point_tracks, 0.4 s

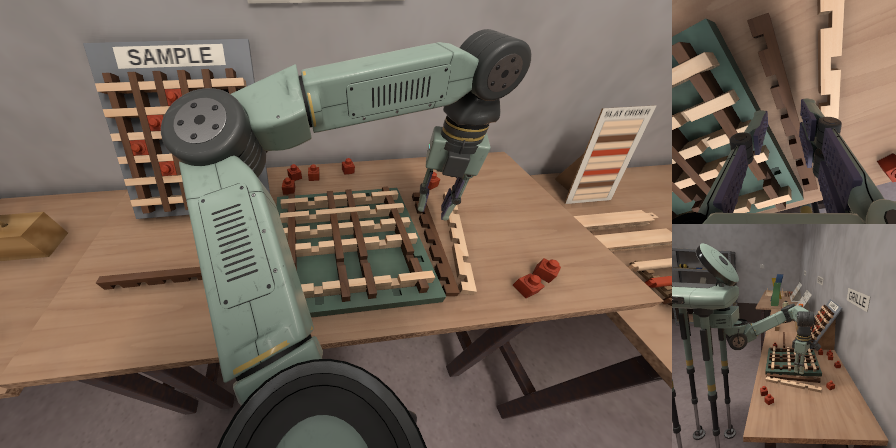R 199 -40 512, 0 69 73, 96 21 -19, 34. Base. Head -7 47. Camera 415, 0 -68 -73
0: (454.5, 150.0, 0.424)
1: (420.2, 200.8, 0.517)
2: (447.9, 205.9, 0.507)
base: (0.000, 0.000, 0.000)
head: (-0.123, 0.819)

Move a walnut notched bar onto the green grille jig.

0: (451.8, 149.6, 0.439)
1: (419.2, 201.6, 0.526)
2: (445.1, 201.6, 0.526)
head: (-0.125, 0.819)
